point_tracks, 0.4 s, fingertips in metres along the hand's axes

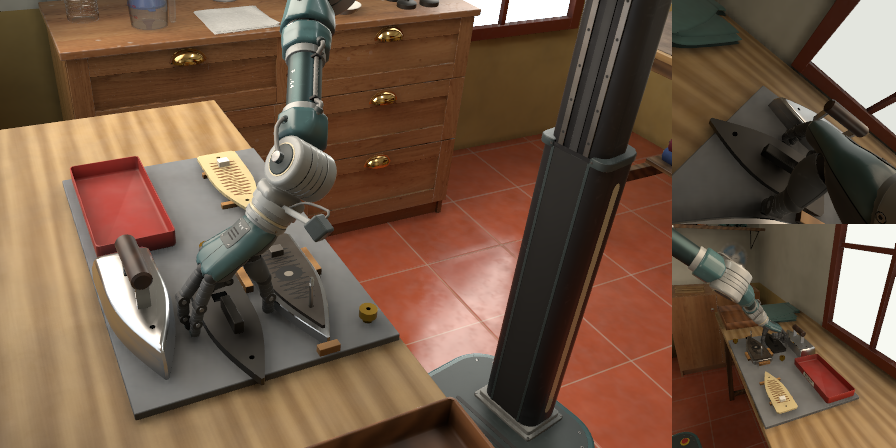R -142 123 963, -5 85 52, -90 19 -39, 92, tips 15 -5 124, 24 101 125, 6 102 125, -10 42 61, -22 40 55. Base. Camera 669, 5 -83 -55
0: (227.7, 239.3, 0.900)
1: (268.9, 303.5, 0.985)
2: (190.2, 323.5, 0.941)
3 thumb: (0.015, -0.005, 0.124)
4 index: (0.024, 0.101, 0.125)
5 middle: (0.006, 0.102, 0.125)
6 ring: (-0.010, 0.042, 0.061)
7 little: (-0.022, 0.040, 0.055)
base: (0.000, 0.000, 0.000)

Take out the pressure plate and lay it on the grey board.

0: (227.8, 240.2, 0.902)
1: (268.6, 304.1, 0.986)
2: (191.5, 323.9, 0.943)
3 thumb: (0.015, -0.003, 0.124)
4 index: (0.024, 0.097, 0.126)
5 middle: (0.006, 0.104, 0.125)
6 ring: (-0.010, 0.040, 0.067)
7 little: (-0.021, 0.039, 0.059)
base: (0.000, 0.000, -0.001)
